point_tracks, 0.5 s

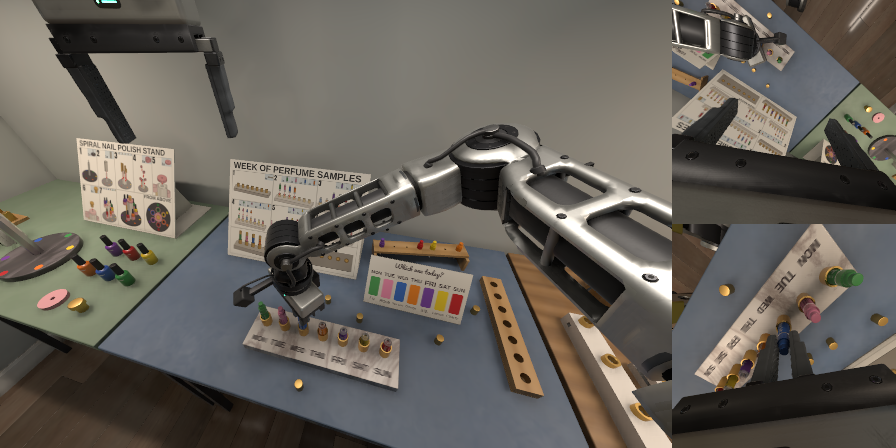R -74 191 471, 0 76 65, -66 -48 57, 15. L -190 -115 270, 0 76 64, -99 10 -12, 110. Base. Camera 548, 0 -76 -64
0: (293.0, 279.6, 0.394)
1: (304.8, 319.9, 0.461)
2: (295.3, 308.0, 0.481)
10: (113.1, -18.1, 0.192)
11: (117.0, 130.1, 0.262)
12: (233.0, 124.7, 0.277)
base: (0.000, 0.000, 0.000)

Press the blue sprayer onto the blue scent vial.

0: (293.7, 282.8, 0.399)
1: (303.1, 319.5, 0.471)
2: (297.7, 312.7, 0.483)
10: (113.2, -18.0, 0.192)
11: (117.0, 130.2, 0.262)
12: (233.1, 124.8, 0.277)
